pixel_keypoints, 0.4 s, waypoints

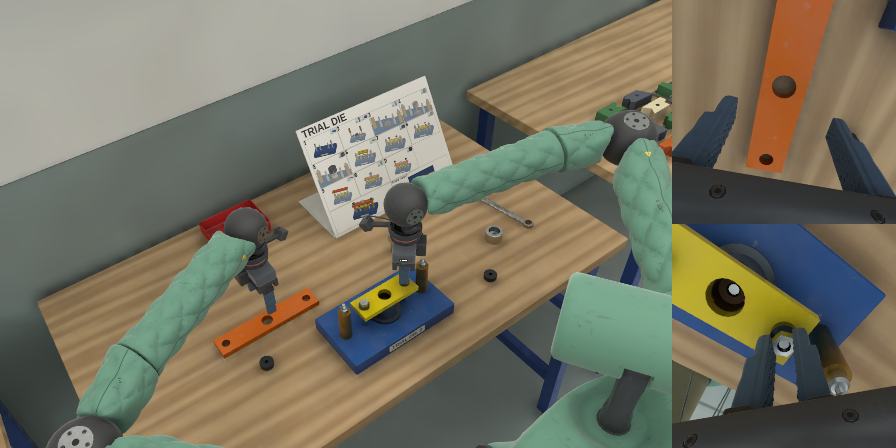R 151 112 1379, 6 73 69, 13 -69 72, 16. L -166 162 1389, 7 73 68, 57 53 -63, 74. Base. Camera 1147, -7 -73 -68

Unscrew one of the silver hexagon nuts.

R568518501566586498567563503 L417551500436626500415588500 B500500500
